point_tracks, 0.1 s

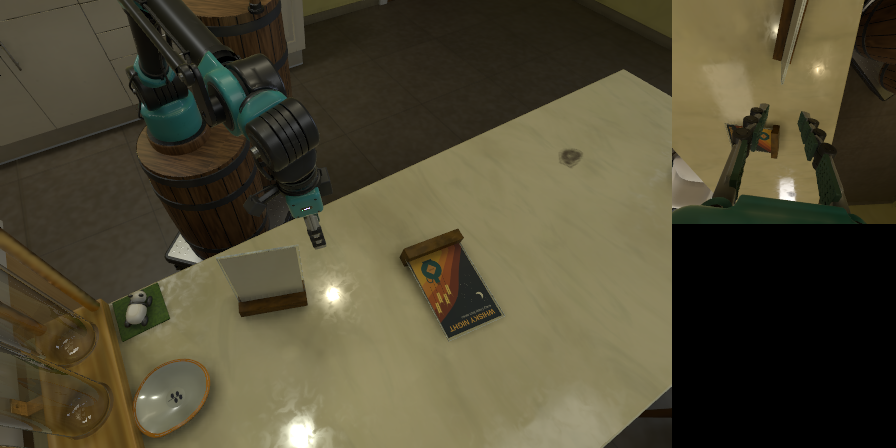R -39 9 709, 12 49 86, -24 -83 51, 46. Camera 856, 1 -57 -82
0: (302.2, 191.9, 0.605)
1: (318.3, 242.3, 0.692)
2: (311.1, 213.4, 0.725)

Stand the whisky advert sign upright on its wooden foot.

0: (326.4, 195.9, 0.629)
1: (343.3, 241.7, 0.718)
2: (334.4, 213.7, 0.750)
